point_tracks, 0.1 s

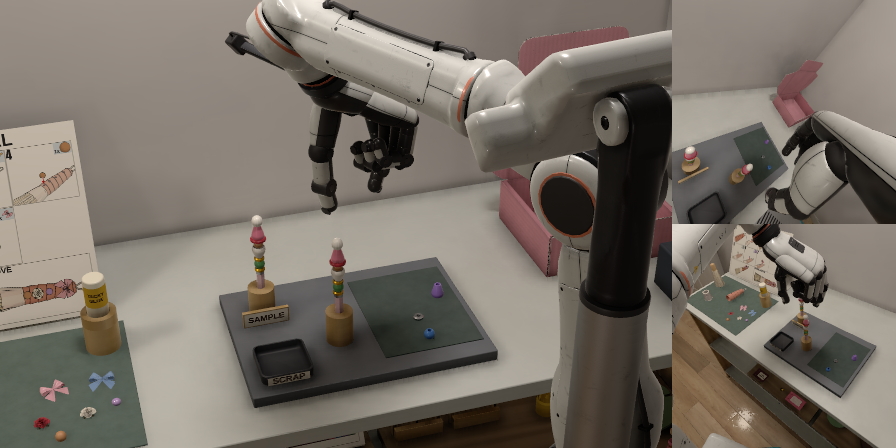R 22 -47 1476, -3 88 47, 70 -31 64, 41, tips 21 23 176, 22 110 178, 9 62 105, -14 57 94, -31 55 85. Camera 1016, -3 -85 -52
0: (355.4, 102.6, 1.420)
1: (335.6, 194.5, 1.457)
2: (368.0, 180.8, 1.496)
3: (0.021, 0.023, 0.176)
4: (0.022, 0.110, 0.178)
5: (0.009, 0.062, 0.105)
6: (-0.014, 0.057, 0.094)
7: (-0.031, 0.055, 0.085)

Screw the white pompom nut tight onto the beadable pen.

done
